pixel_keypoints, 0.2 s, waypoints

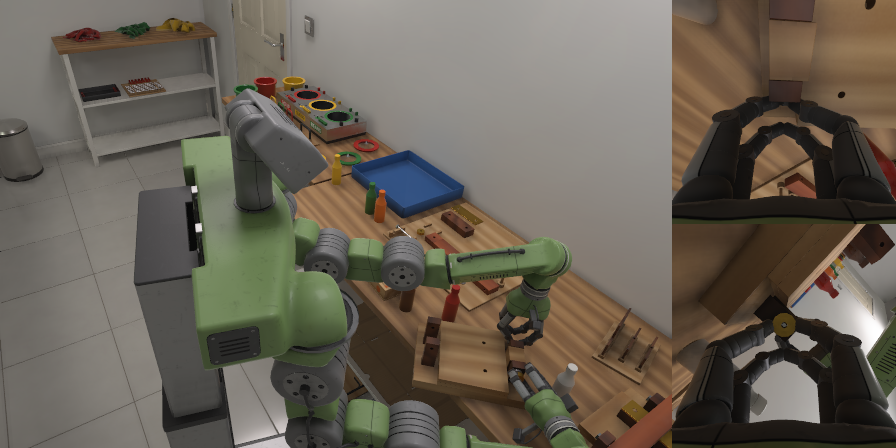R 425 337 1064, -5 -39 92, -67 -67 -32, 18, tips 18 -16 145, 18 18 146, -18 4 141, -18 -5 141. L 437 273 1164, -6 80 59, -98 -16 12, 6, tips 18 11 144, 18 -12 145, -18 -4 146, -18 5 145. Base. Camera 961, 4 -80 -59

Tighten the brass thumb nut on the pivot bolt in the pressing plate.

R712783500690728498685718502t500504498i500492498m500495498r500505498 L691613500673663500681665500t500495498i500509496m500509496r500491496 B500500500
